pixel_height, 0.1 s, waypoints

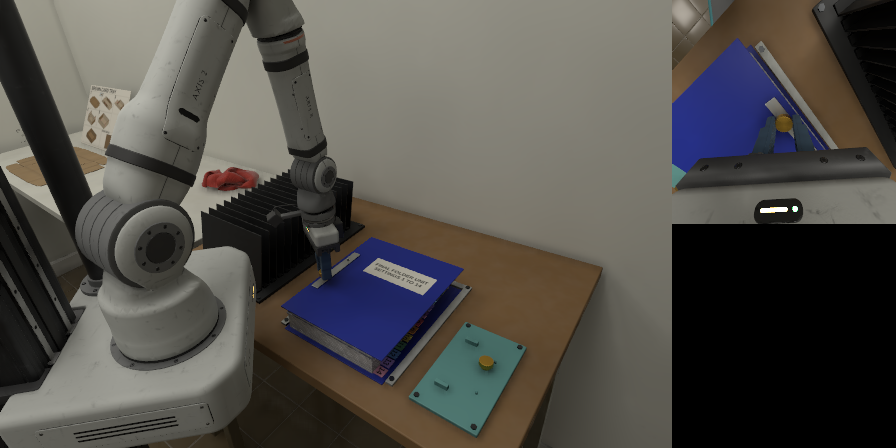R -68 530 742, 0 100 0, -32 0 95, 23. Base. Camera 609, -4 49 87, 100 8 0

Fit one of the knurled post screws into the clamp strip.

R323269078500535500477 B500500500
